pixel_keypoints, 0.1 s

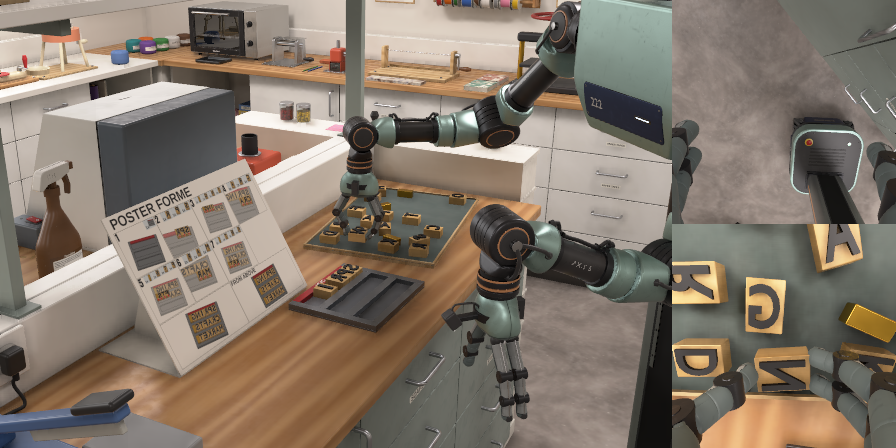R 54 15 1950, 0 93 36, 96 10 -25, 37, tips 0 -28 146, 12 26 147, -12 26 147. L 228 233 1217, 0 93 36, -29 -34 89, 126, tips 0 75 145, 12 -74 147, -12 -74 147. Base. Camera 760, 0 -93 -36

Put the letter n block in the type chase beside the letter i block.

R522426497513497496530500498t500511497i500492498m500492498 L658625500631698500676774500 B500500500
